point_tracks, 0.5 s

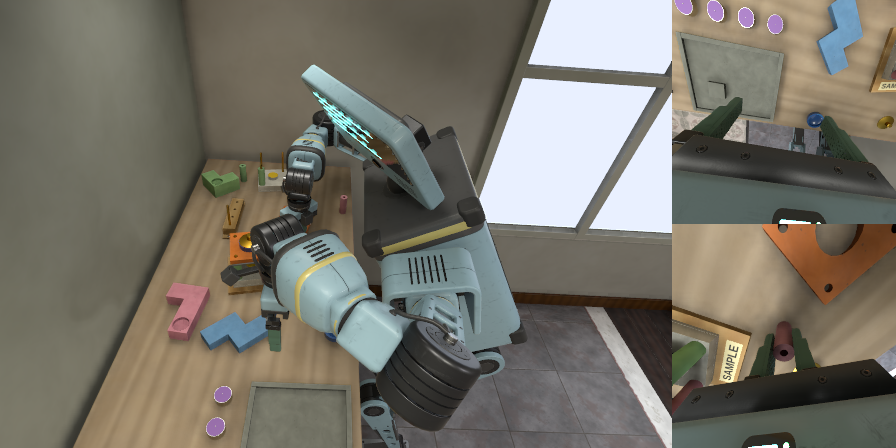R -117 40 1274, -8 77 64, 68 -42 60, 23. L -108 184 799, -7 77 64, 5 -64 77, 110. Base. Camera 1717, 7 -77 -64
0: (298.0, 205.3, 1.198)
1: (292.0, 239.2, 1.261)
2: (302.3, 233.0, 1.287)
10: (278.4, 275.6, 0.722)
11: (284.6, 292.1, 0.849)
12: (274.0, 346.8, 0.749)
base: (0.000, 0.000, 0.000)

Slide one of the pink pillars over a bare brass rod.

0: (293.1, 182.3, 1.196)
1: (288.5, 216.7, 1.263)
2: (296.5, 212.3, 1.283)
